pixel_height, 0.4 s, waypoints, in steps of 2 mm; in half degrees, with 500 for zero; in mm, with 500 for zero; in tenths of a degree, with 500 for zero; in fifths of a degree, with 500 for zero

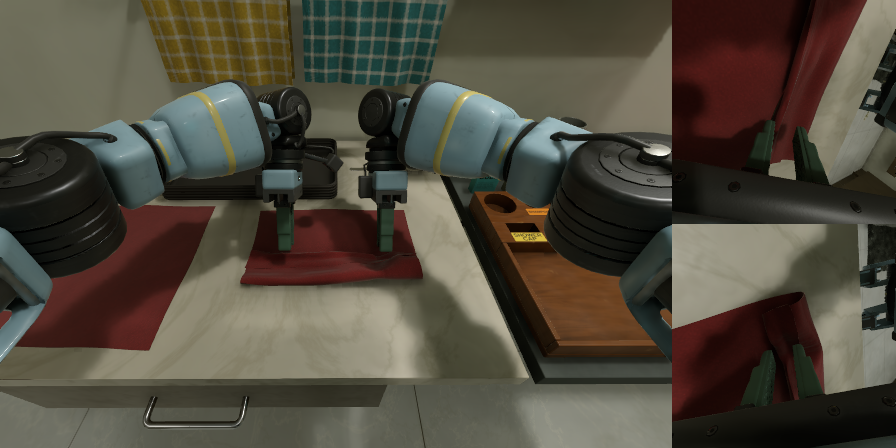R 84 373 330, 1 83 -56, -1 -56 -83, 22. L -86 372 332, 0 84 -55, 0 -55 -84, 22. Base. Head 0 45. Camera 1207, 0 71 71, 100 0 0

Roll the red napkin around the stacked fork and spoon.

R384234426524500500512 L284234426523499500512 B500500500
